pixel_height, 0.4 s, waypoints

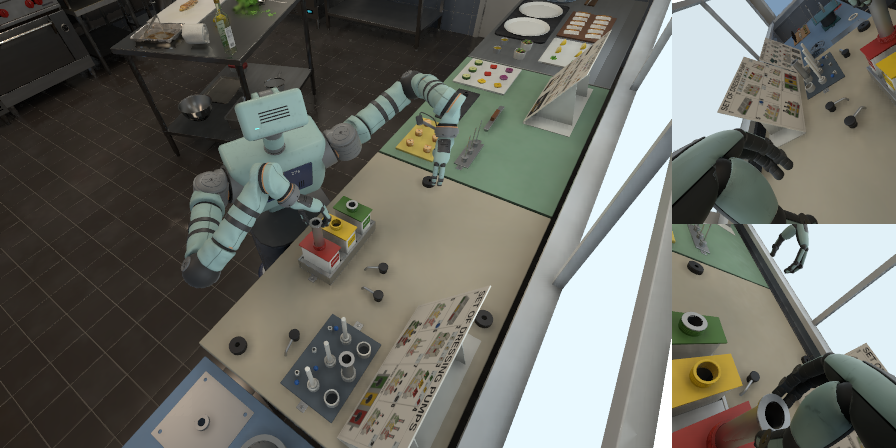R -110 788 664, 2 100 0, 99 -2 -13, 31, tips 13 17 104, 20 60 106, 5 61 105. L 246 769 807, 0 100 0, 15 0 99, 46, tips 13 -10 104, 20 -68 106, 5 -68 105. Base. Camera 1019, -5 77 64, 100 7 0

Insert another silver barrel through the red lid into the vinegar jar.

R317235164500500500476t501514497i499490498m500491498 L435175250500500500499t500500500i500500500m500501499 B500501500
